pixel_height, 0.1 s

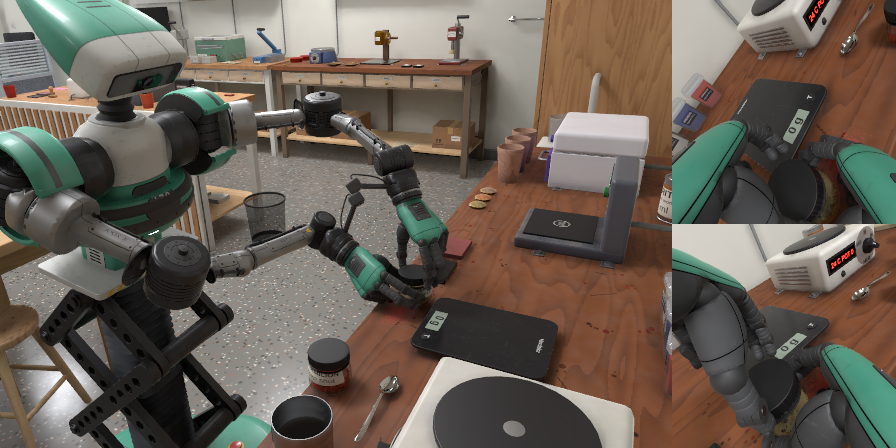R 125 540 903, 84 54 6, 7 1 -100, 59, tips 12 12 124, 24 86 125, 7 87 124, -10 43 56, -22 42 51. L 134 499 895, 0 100 1, -47 -1 88, 75, tips 16 -1 124, 23 -91 126, 6 -91 125, -10 -39 65, -22 -39 59. Camera 564, -2 40 92, 100 5 0

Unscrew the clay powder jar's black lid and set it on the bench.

R411287025500500500485t507547485i497473496m499473494r500500500l501499501 L417272064499538500494t499499500i500506500m500507500r500499502l501500500
